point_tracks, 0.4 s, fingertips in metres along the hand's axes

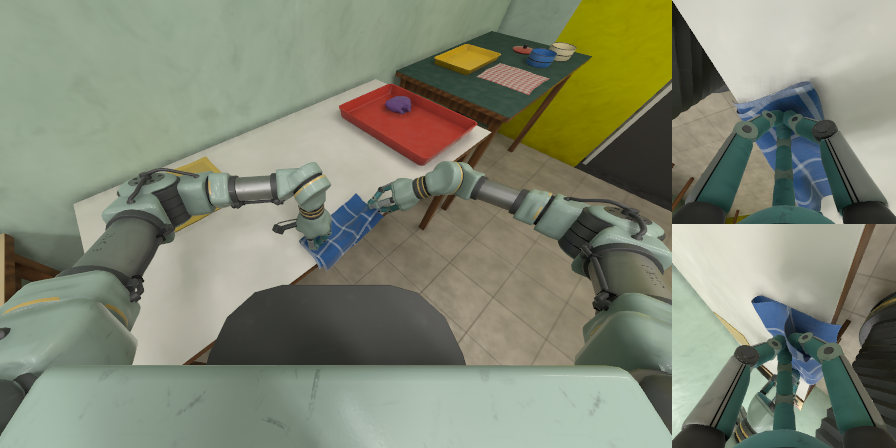R 116 -63 711, -71 21 67, 7 97 -23, 0, tips 0 -5 149, 10 8 149, -6 4 148. L -57 55 660, 0 58 81, -77 -52 37, 0, tips 0 6 148, 5 -4 149, -6 -4 149. Base. Head 0 54. Camera 588, 0 -58 -82
0: (406.5, 191.7, 0.631)
1: (371.2, 200.2, 0.714)
2: (371.9, 206.2, 0.709)
3 thumb: (0.000, -0.005, 0.149)
4 index: (0.010, 0.008, 0.149)
5 middle: (-0.006, 0.004, 0.148)
10: (312.1, 217.1, 0.562)
11: (313.1, 239.8, 0.664)
12: (318.1, 243.5, 0.656)
13 thumb: (0.000, 0.006, 0.148)
14 index: (0.005, -0.004, 0.149)
15 middle: (-0.006, -0.004, 0.149)
base: (0.000, 0.000, 0.000)
head: (0.001, 0.950)

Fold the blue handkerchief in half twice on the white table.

0: (405.4, 190.1, 0.624)
1: (369.9, 198.6, 0.708)
2: (370.6, 204.7, 0.703)
3 thumb: (0.000, 0.009, 0.142)
4 index: (-0.006, -0.003, 0.140)
5 middle: (0.008, -0.004, 0.139)
10: (311.3, 216.8, 0.564)
11: (311.9, 239.0, 0.666)
12: (317.9, 243.6, 0.657)
13 thumb: (0.000, -0.007, 0.142)
14 index: (-0.010, 0.006, 0.138)
15 middle: (0.010, 0.006, 0.139)
